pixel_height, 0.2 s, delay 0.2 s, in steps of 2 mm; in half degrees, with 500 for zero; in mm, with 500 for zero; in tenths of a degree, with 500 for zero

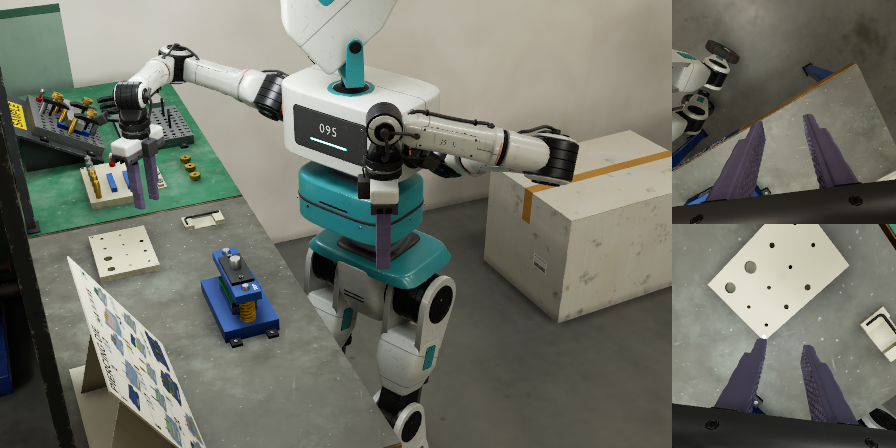R -463 974 1792, 1 100 -1, 49 0 87, 40. L 70 857 1350, 0 100 0, -2 0 -100, 44. Base. Camera 1994, -1 51 86, 100 2 0

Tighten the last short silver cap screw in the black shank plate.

R142196509501500501500 L382253568500500500500 B500500500
